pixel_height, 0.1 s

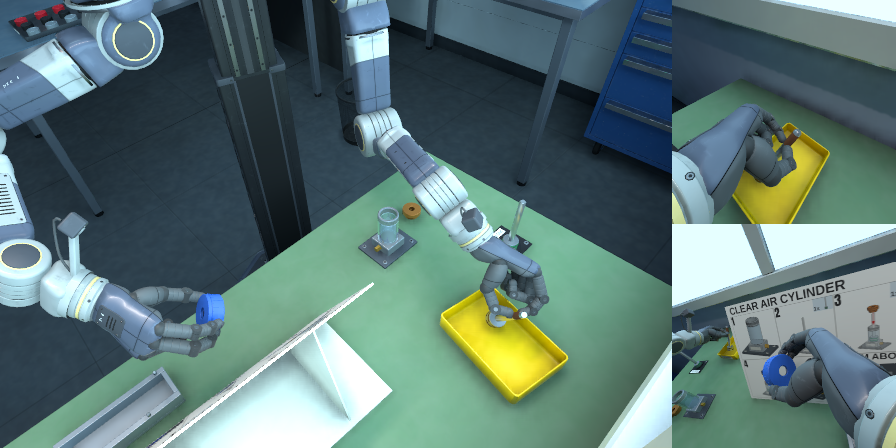R -228 551 351, 70 58 43, 52 0 -85, 46, tips 15 15 124, 24 76 125, 6 77 125, -10 43 56, -22 42 51. L 242 663 389, -1 73 -68, -100 0 1, 2, tips 21 -34 107, 19 -55 108, 6 -45 63, -10 -43 55, -22 -42 51. Base. Camera 751, -5 73 68, 100 7 0

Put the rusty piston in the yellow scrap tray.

R204312200500500500485t503534491i498483496m500482494r500499500l501500500 L516330077519500500498t500482489i503516489m500501501r500500500l500500500 B500500500
